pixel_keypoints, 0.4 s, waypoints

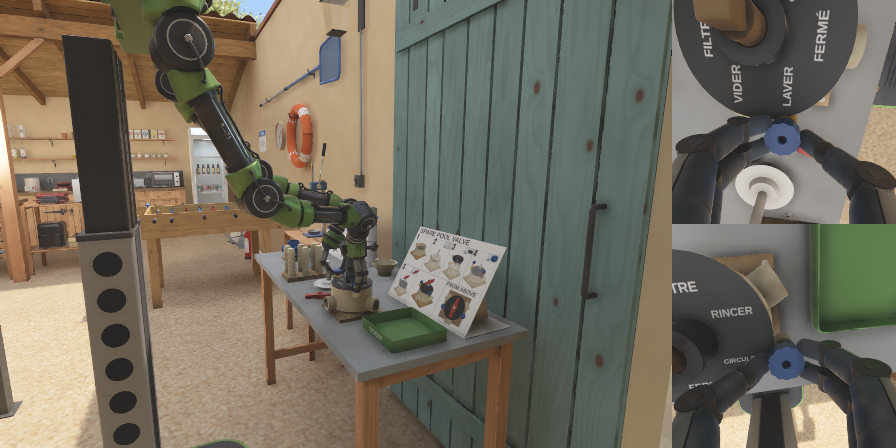R 66 195 1240, 6 100 7, 39 5 -92, 21, tips 0 -19 145, 12 20 146, -12 19 146. L 3 171 1385, 10 97 21, -93 16 -32, 21, tips 0 20 144, 12 -19 146, -12 -18 146. Base. Camera 1329, -1 -99 -17

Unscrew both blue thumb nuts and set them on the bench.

R516534490515587484523585514t500522490i500485494m500485494 L500521495500569495501565504t500480492i500514495m500516494 B500500500
